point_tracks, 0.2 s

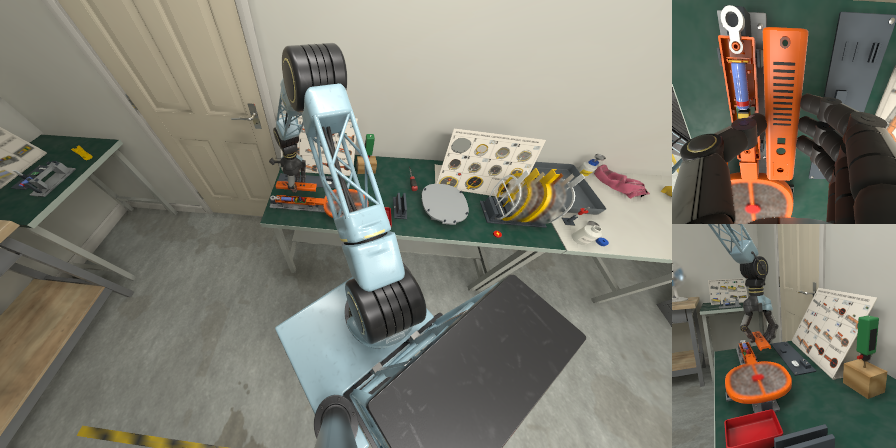R -203 -205 1138, -1 56 83, 11 -82 56, 37, tips 0 -33 175, 30 27 178, 0 27 178, -30 28 177. Camera 912, 0 -57 -82
0: (291.3, 164.4, 1.039)
1: (293.8, 186.9, 1.122)
2: (296.2, 178.7, 1.154)
3: (0.000, -0.033, 0.175)
4: (0.030, 0.027, 0.178)
5: (0.000, 0.027, 0.178)
6: (-0.030, 0.028, 0.177)

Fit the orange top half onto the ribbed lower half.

0: (291.3, 163.7, 1.028)
1: (294.2, 185.4, 1.116)
2: (296.0, 179.3, 1.139)
3: (0.000, -0.013, 0.169)
4: (0.030, 0.017, 0.175)
5: (0.000, 0.017, 0.175)
6: (-0.030, 0.018, 0.175)
